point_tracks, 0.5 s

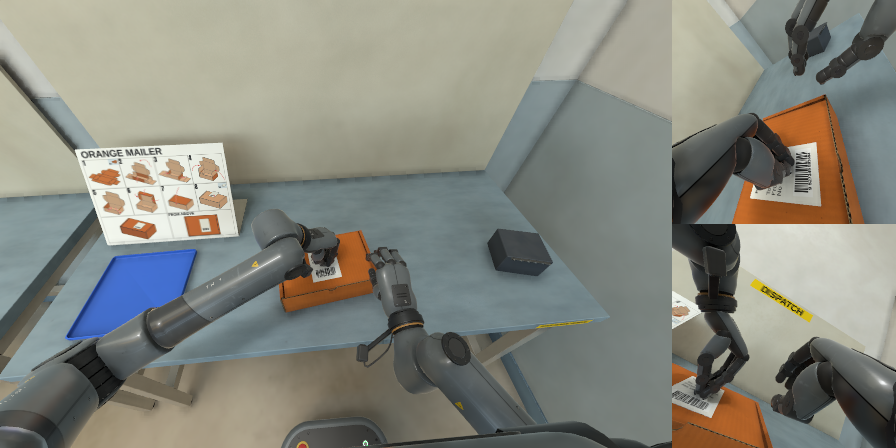R 85 97 572, -20 -20 96, 0 -98 -20, 17, tips 17 30 123, 25 63 125, 6 64 124, -14 63 121. L -28 101 657, 1 67 75, -75 50 -44, 0, tips 15 -44 122, 24 -50 124, 6 -50 124, -13 -51 121. Base. Camera 1495, 0 -68 -73
0: (394.0, 288.0, 0.457)
1: (371.6, 272.3, 0.576)
2: (372.1, 257.2, 0.569)
3: (0.017, 0.030, 0.123)
4: (0.025, 0.063, 0.125)
5: (0.006, 0.064, 0.124)
6: (-0.014, 0.063, 0.121)
10: (322.4, 232.2, 0.568)
11: (321.7, 263.1, 0.653)
12: (327.4, 258.8, 0.662)
13: (0.015, -0.044, 0.122)
14: (0.024, -0.050, 0.124)
15: (0.006, -0.050, 0.124)
16: (-0.013, -0.051, 0.121)
base: (0.000, 0.000, 0.000)

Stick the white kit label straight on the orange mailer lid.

0: (393.9, 287.9, 0.457)
1: (371.6, 272.2, 0.576)
2: (372.1, 257.1, 0.569)
3: (0.017, 0.029, 0.123)
4: (0.025, 0.063, 0.124)
10: (326.0, 246.2, 0.546)
11: (324.6, 276.6, 0.631)
12: (330.5, 272.0, 0.639)
13: (0.018, -0.057, 0.116)
14: (0.023, -0.043, 0.120)
15: (0.006, -0.047, 0.122)
